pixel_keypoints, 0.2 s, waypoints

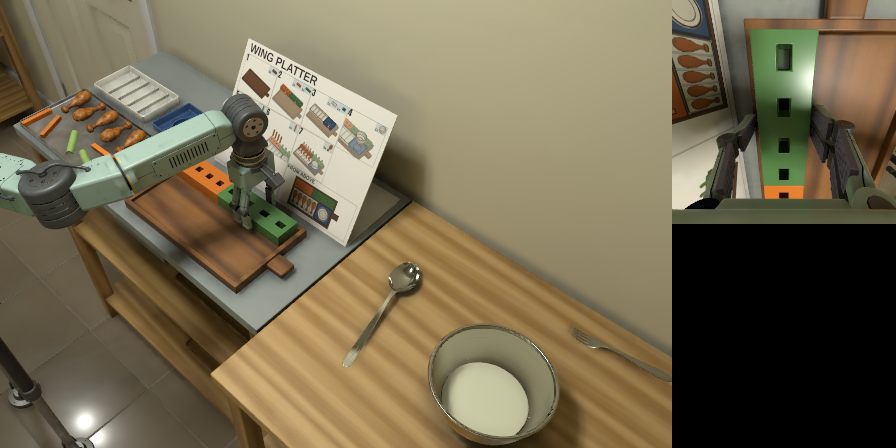R -170 -32 1377, 0 68 73, -66 55 -51, 69. Base. Camera 1035, 0 -68 -74

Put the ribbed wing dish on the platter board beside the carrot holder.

R415413499 B500500500
